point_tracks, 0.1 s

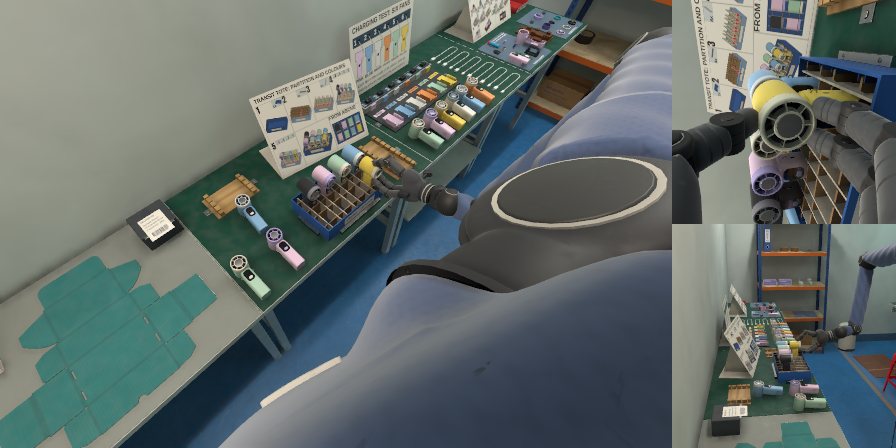R 141 -173 1062, -68 -43 60, 18 69 70, 42, tips 0 -32 176, 15 33 178, -15 32 178. Base. Camera 1720, 0 -55 -83
0: (407.0, 183.6, 0.990)
1: (376.7, 163.2, 1.040)
2: (378.4, 178.1, 1.083)
3: (0.000, -0.032, 0.176)
4: (0.015, 0.033, 0.178)
5: (-0.015, 0.032, 0.178)
base: (0.000, 0.000, 0.000)

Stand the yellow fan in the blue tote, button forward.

0: (407.0, 183.6, 0.990)
1: (376.6, 162.6, 1.038)
2: (378.4, 178.6, 1.085)
3: (0.000, -0.034, 0.177)
4: (0.015, 0.036, 0.178)
5: (-0.015, 0.036, 0.178)
